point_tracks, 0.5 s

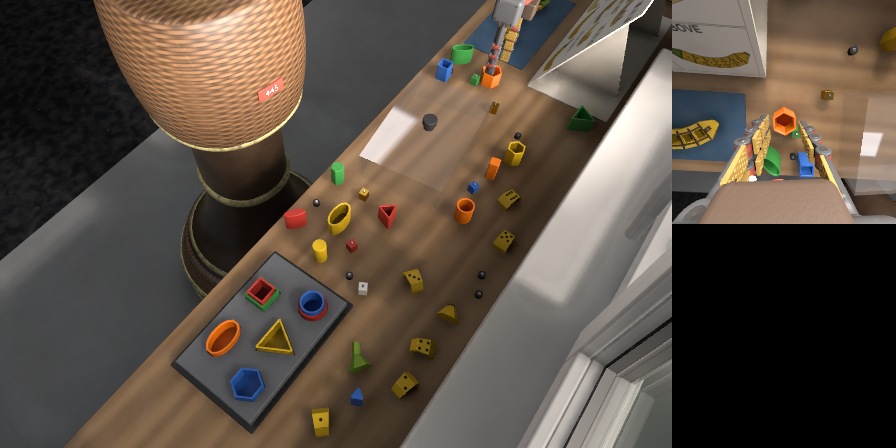R 358 -370 1215, 1 52 85, -52 73 -44, 46. Base. Camera 1684, -2 -52 -85
0: (509.3, 11.6, 1.113)
1: (500.9, 48.6, 1.230)
2: (489.4, 66.4, 1.201)
base: (0.000, 0.000, 0.000)

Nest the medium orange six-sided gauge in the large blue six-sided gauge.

0: (508.6, 12.4, 1.113)
1: (500.4, 49.2, 1.230)
2: (488.9, 67.1, 1.201)
